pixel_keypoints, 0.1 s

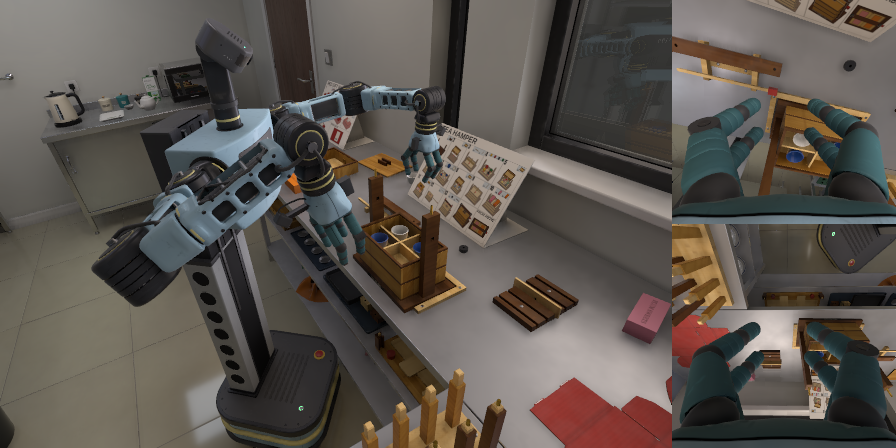R 13 37 695, 30 74 60, -46 -44 77, 47, tips 19 -32 131, 19 32 131, -19 32 131, -19 -32 131. L 258 -156 1149, 3 82 58, 64 43 -64, 48, tips 19 32 130, 19 -32 131, -19 -32 131, -19 32 131. Base. Camera 753, -9 -84 -54

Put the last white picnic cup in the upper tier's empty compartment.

R485451501516543497496515503t500500500i500500500m500500500r500500500 L583350572592407568570400563i500499500m500499500r500501500 B500500500
